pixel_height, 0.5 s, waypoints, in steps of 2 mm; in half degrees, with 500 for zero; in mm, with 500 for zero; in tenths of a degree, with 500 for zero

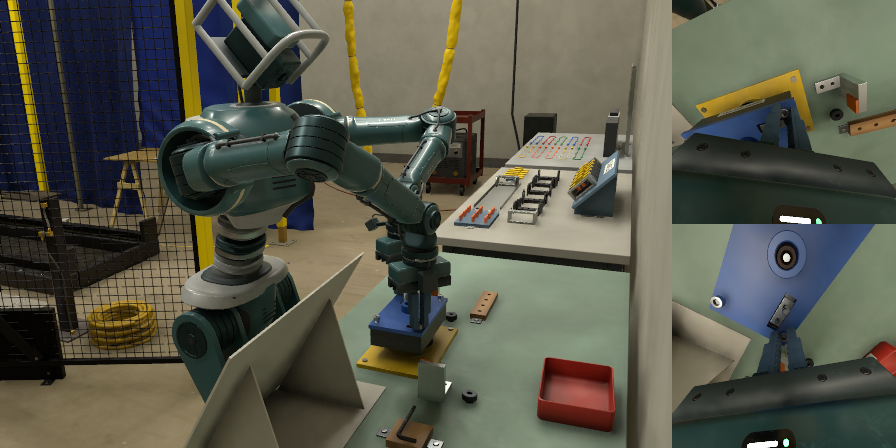R 146 509 1091, 0 100 1, 94 0 34, 10. L 131 511 1265, 0 100 0, 84 0 54, 11. Base. Camera 1434, -1 27 96, 100 3 0

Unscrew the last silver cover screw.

R418320463499364499490 L401287462500365500489
